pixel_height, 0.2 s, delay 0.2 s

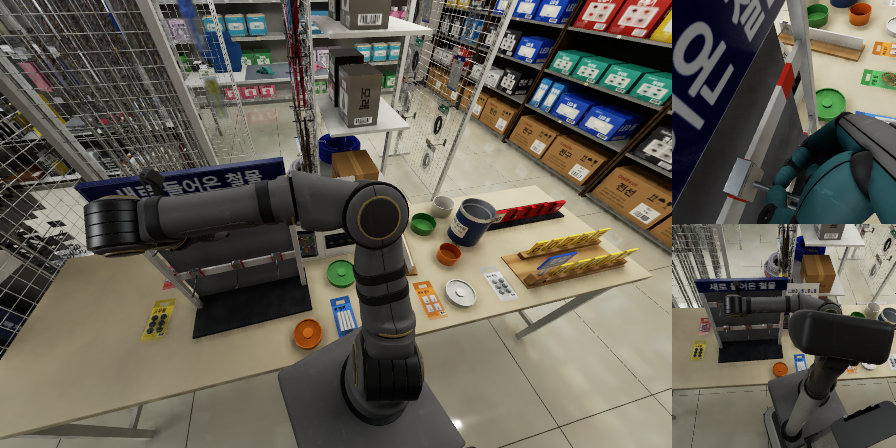R -273 371 340, -54 60 59, 83 50 25, 0, tips 15 31 91, 16 43 92, 6 38 54. Base. Camera 764, 0 73 68, 100 0 0

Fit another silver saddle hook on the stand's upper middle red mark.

R209222392503501501500t501504498i501496498m500500500 B500500500
